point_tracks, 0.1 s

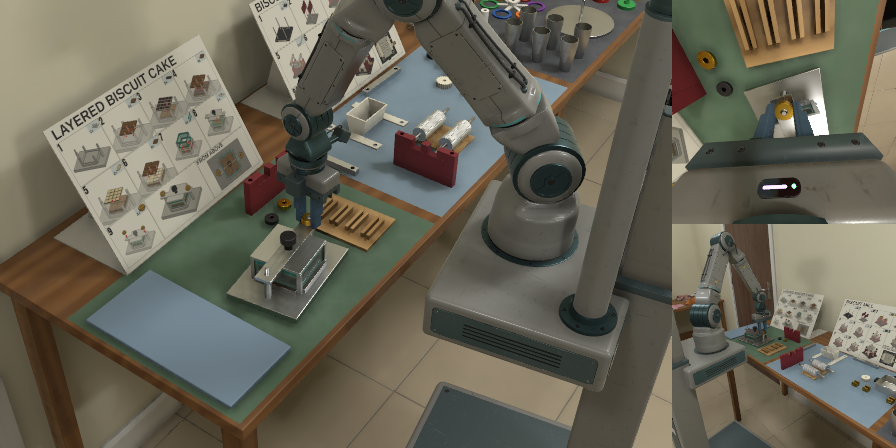R -51 -12 1722, -1 77 64, 78 41 -48, 25. Base. Camera 1982, 1 -77 -64
0: (306.8, 164.3, 1.645)
1: (298.3, 211.8, 1.732)
2: (316.7, 221.5, 1.711)
base: (0.000, 0.000, 0.000)

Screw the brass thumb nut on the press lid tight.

0: (307.4, 164.4, 1.645)
1: (302.0, 213.4, 1.729)
2: (314.0, 220.0, 1.714)
